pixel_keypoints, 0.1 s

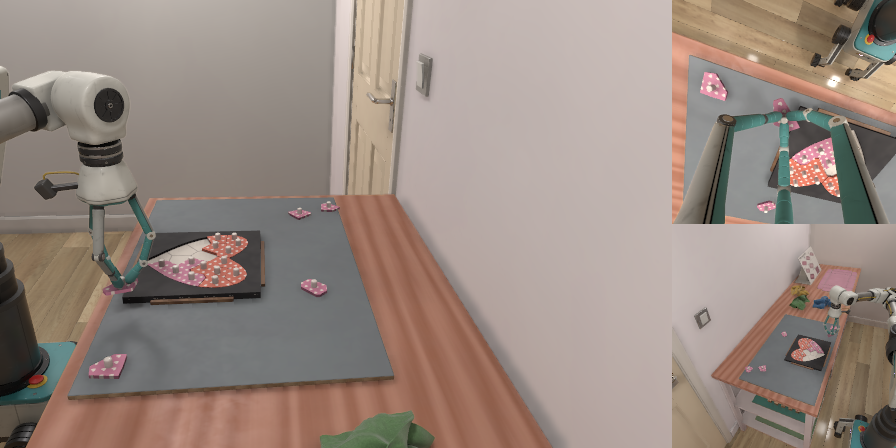R -353 90 869, -3 90 43, 6 -42 90, 7, tips 0 -10 199, 9 5 199, -8 5 199. Base. Camera 535, 4 -91 -42

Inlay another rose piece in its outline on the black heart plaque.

R277480502284583505290575498t500510497i487493495m513492495 B507535500
